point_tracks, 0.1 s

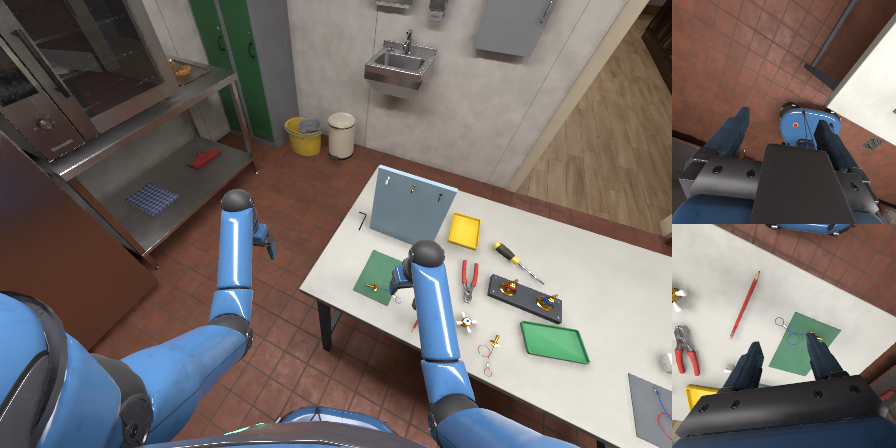R 203 192 825, -2 53 85, -99 8 -7, 61. L -249 89 873, 0 63 78, 99 12 -10, 94. Base. Camera 895, 0 -63 -78
0: (413.6, 271.8, 0.723)
1: (416.4, 286.0, 0.828)
2: (389.8, 288.6, 0.822)
10: (246.8, 227.8, 0.780)
11: (273.7, 253.7, 0.868)
12: (239.0, 249.1, 0.879)
base: (0.000, 0.000, 0.000)

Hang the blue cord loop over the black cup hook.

0: (414.1, 277.9, 0.745)
1: (406.5, 285.3, 0.858)
2: (393.9, 289.9, 0.848)
10: (247.2, 227.8, 0.780)
11: (274.0, 253.6, 0.868)
12: (239.3, 249.0, 0.878)
